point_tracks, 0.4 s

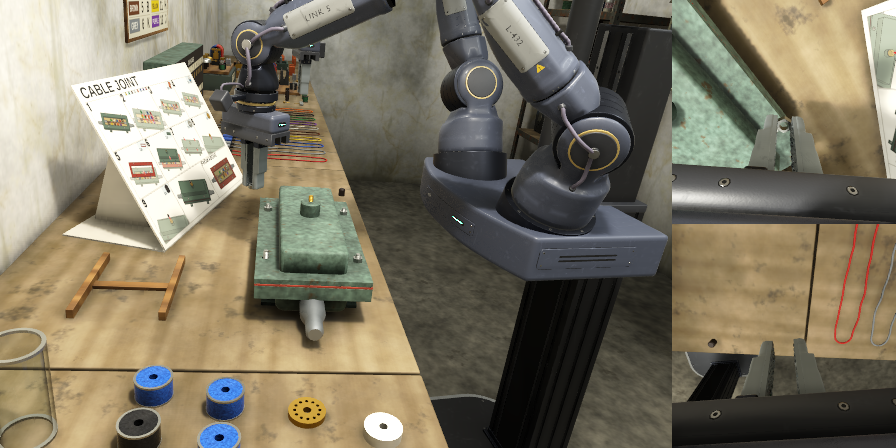R -82 -334 1340, -9 92 38, -23 -39 89, 18. L -141 -75 928, -9 92 38, -82 -29 50, 12. Base. Camera 427, 9 -92 -38
0: (305.4, 36.6, 1.294)
1: (303.4, 88.9, 1.323)
2: (300.6, 86.4, 1.357)
10: (254.9, 108.7, 0.882)
11: (245.4, 176.6, 0.936)
12: (259.3, 181.2, 0.920)
base: (0.000, 0.000, 0.000)

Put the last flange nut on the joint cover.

0: (305.3, 36.6, 1.294)
1: (303.3, 89.0, 1.323)
2: (300.6, 86.4, 1.357)
10: (259.2, 112.3, 0.822)
11: (247.6, 187.1, 0.864)
12: (264.7, 187.3, 0.871)
